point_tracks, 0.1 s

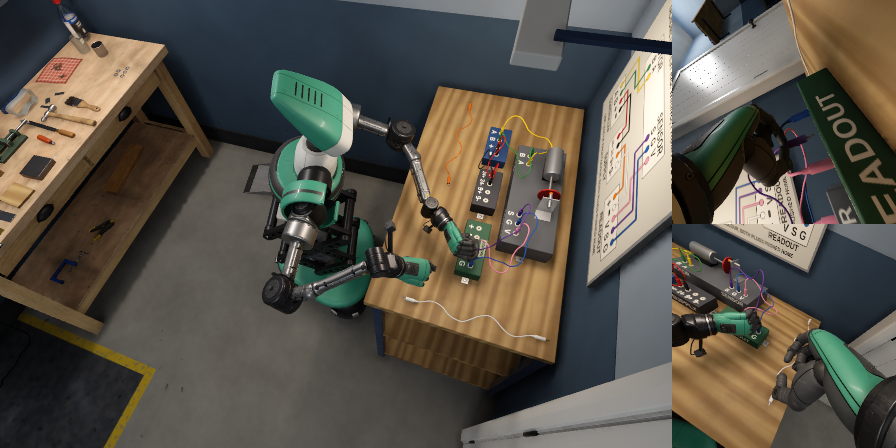R 237 128 1190, 15 16 98, 97 14 -18, 9, tips 18 30 107, 18 64 108, 6 44 74, -10 40 66, -22 39 60. L 477 92 1328, 95 29 -7, 28 -80 53, 0, tips 16 -36 107, 19 -51 108, 7 -45 63, -10 -43 56, -22 -42 51. Base. Camera 1347, -11 -49 -86
0: (417.0, 263.8, 1.073)
1: (410.2, 265.4, 1.193)
2: (420.1, 267.0, 1.188)
3: (0.018, 0.030, 0.107)
4: (0.018, 0.064, 0.108)
5: (0.006, 0.044, 0.074)
6: (-0.010, 0.040, 0.066)
7: (-0.022, 0.039, 0.060)
10: (443.9, 240.3, 1.337)
11: (479.6, 248.3, 1.333)
12: (479.0, 253.4, 1.322)
13: (0.016, -0.036, 0.107)
14: (0.019, -0.051, 0.108)
15: (0.007, -0.045, 0.063)
16: (-0.010, -0.043, 0.056)
17: (-0.022, -0.042, 0.051)
base: (0.000, 0.000, 0.000)

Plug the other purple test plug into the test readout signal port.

0: (417.0, 263.8, 1.073)
1: (410.2, 265.5, 1.193)
2: (420.2, 267.1, 1.188)
3: (0.017, 0.029, 0.106)
4: (0.017, 0.064, 0.107)
7: (-0.021, 0.039, 0.060)
10: (443.8, 240.9, 1.340)
11: (479.5, 248.8, 1.336)
12: (478.9, 253.9, 1.325)
13: (0.018, -0.042, 0.104)
14: (0.020, -0.046, 0.105)
16: (-0.010, -0.044, 0.056)
17: (-0.021, -0.042, 0.052)
